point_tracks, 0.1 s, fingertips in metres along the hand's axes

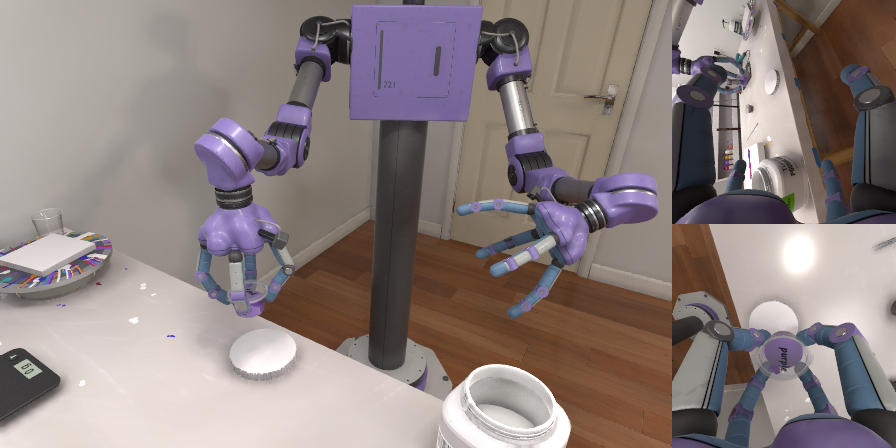R -160 130 816, 4 91 41, -100 6 -4, 55, tips 0 -38 176, 36 0 175, 0 37 176, -36 0 175. L 301 71 876, -88 44 20, 19 -6 98, 195, tips 0 110 179, 110 0 179, 0 -110 179, -110 0 179. Camera 637, 1 -90 -43
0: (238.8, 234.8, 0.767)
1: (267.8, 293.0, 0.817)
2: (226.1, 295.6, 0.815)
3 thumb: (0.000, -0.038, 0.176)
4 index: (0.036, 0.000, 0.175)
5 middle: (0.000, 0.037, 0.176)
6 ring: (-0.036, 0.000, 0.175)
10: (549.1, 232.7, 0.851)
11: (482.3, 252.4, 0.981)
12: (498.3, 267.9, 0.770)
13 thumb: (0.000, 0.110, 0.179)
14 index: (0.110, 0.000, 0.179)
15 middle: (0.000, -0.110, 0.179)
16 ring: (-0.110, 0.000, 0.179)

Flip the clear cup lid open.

0: (263.6, 228.9, 0.746)
1: (288.3, 290.5, 0.791)
2: (254.5, 291.1, 0.795)
3 thumb: (0.000, -0.021, 0.168)
4 index: (0.010, 0.001, 0.162)
5 middle: (0.000, 0.010, 0.163)
6 ring: (-0.010, 0.000, 0.163)
10: (547.8, 232.9, 0.851)
11: (481.1, 252.6, 0.980)
12: (496.8, 268.2, 0.769)
